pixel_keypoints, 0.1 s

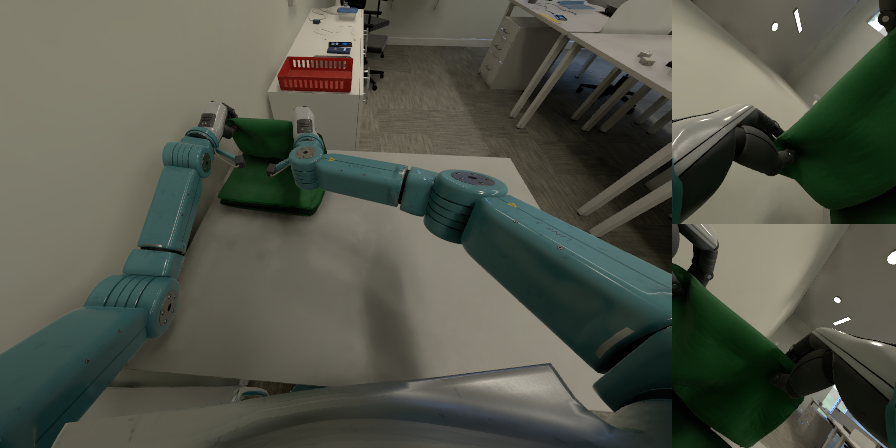R -86 -255 612, -6 -22 97, -5 -97 -22, 1, tips 19 42 123, 21 60 126, 3 56 125. L -286 -274 625, 0 -22 98, 0 98 22, 1, tips 18 -42 122, 22 -60 126, 3 -57 124. Base. Head -6 54. Camera 522, 0 -58 -81

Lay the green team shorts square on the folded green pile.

R464351499468369498467362501t502533481i498471486m501486493 L374342500398361499397354502t502469482i497529486m501512494 B500500500
